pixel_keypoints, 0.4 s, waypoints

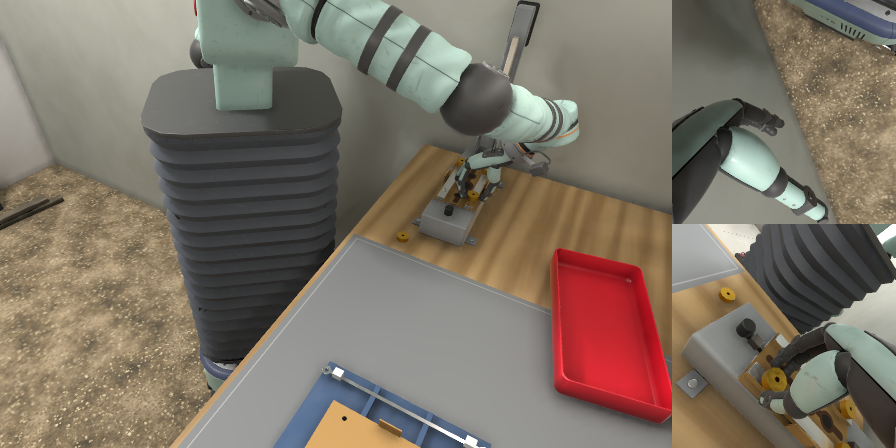R 284 -62 913, -3 77 63, -90 -29 31, 24, tips 13 21 104, 21 58 106, 5 58 106. L -349 -144 1510, -75 38 55, -66 -49 -57, 81, tips 13 10 103, 18 -89 104, 3 -89 105. Base. Camera 1366, 3 -77 -64

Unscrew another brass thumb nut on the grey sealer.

R651378498642465486631444512t500499500i499502500m500502499 L420412500385423500409447500 B500500500
